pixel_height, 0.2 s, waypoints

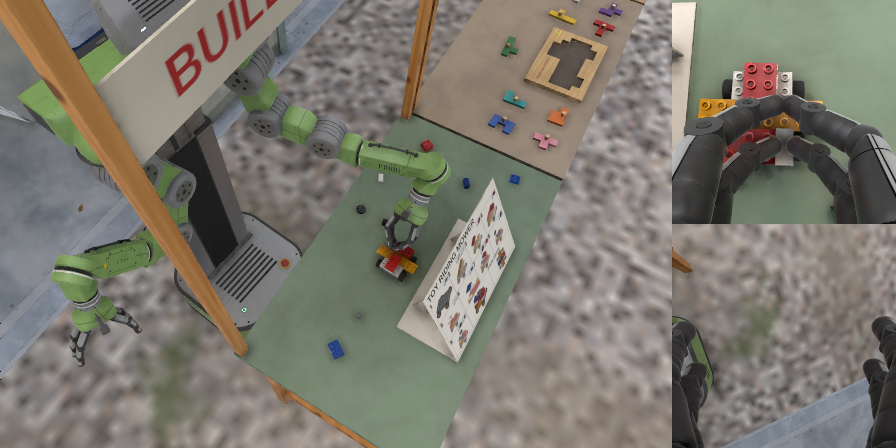R -586 1244 349, -1 94 -35, -73 -24 -63, 126, tips 18 -74 147, 18 74 147, -18 74 147, -18 -74 147. L 173 1307 658, -35 79 -51, -82 0 57, 0, tips 18 6 146, 18 -7 146, -18 -8 147, -18 10 147. Base. Camera 1387, 0 87 48, 100 0 0

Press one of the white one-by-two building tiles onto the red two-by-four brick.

R106340144500500500500 L394244072500500500500t500498499i500503499m500505498r500494498 B500500500
